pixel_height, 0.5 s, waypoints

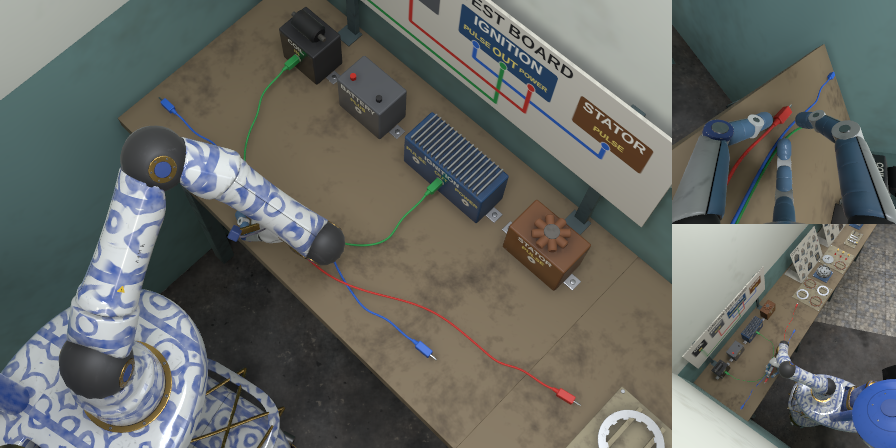R -241 1510 675, -61 57 55, 38 -41 83, 31, tips 0 -24 147, 20 12 147, -20 12 146. Camera 1550, -4 92 38, 100 5 0

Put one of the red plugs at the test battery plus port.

R236195024500506499492t500505500i496497500m506496501
